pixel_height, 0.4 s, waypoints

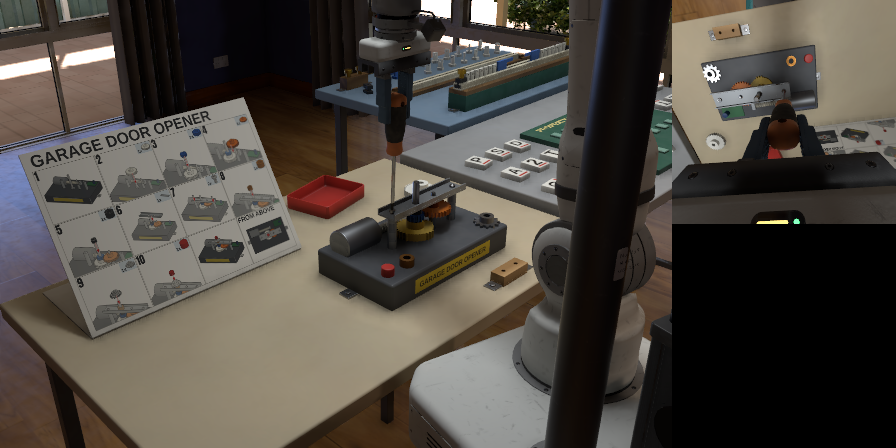R 83 353 1119, -1 100 1, -77 0 -64, 31. Base. Camera 645, -1 44 90, 100 3 0

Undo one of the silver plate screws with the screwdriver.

R393114288500394499491 B500500500
